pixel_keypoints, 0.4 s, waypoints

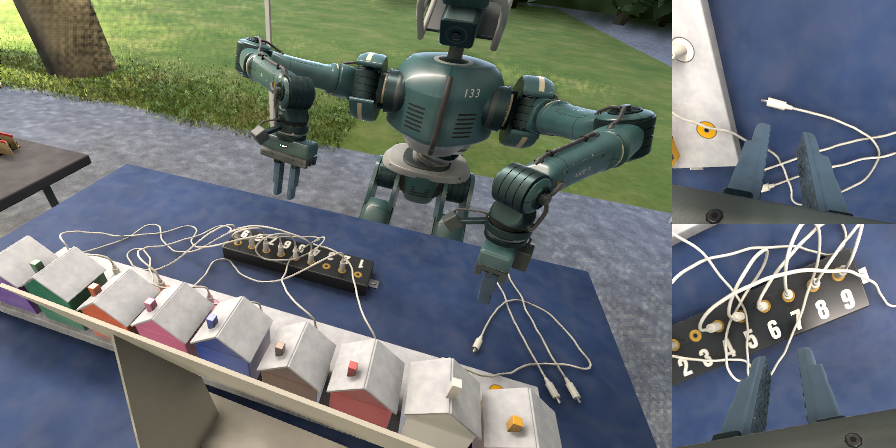R -114 -73 772, -17 88 45, -89 -33 31, 24. L 271 120 626, 1 83 56, 56 -47 68, 24. Base. Camera 597, 7 -79 -62

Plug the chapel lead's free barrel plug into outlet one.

R454370500 L664503561664584517649597534 B500500500
